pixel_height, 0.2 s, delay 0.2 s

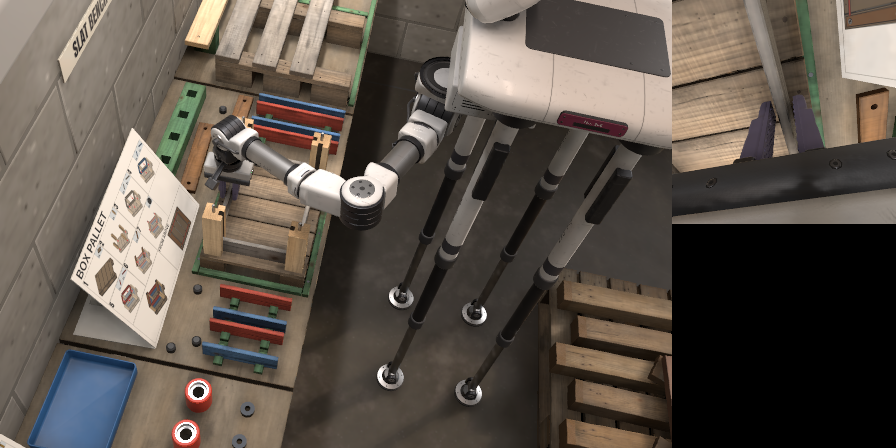R -94 1476 1122, 0 100 -1, -99 0 17, 20. Base. Camera 1583, 10 81 58, 99 -12 0

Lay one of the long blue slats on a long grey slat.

R230181152500502500500 B500500500
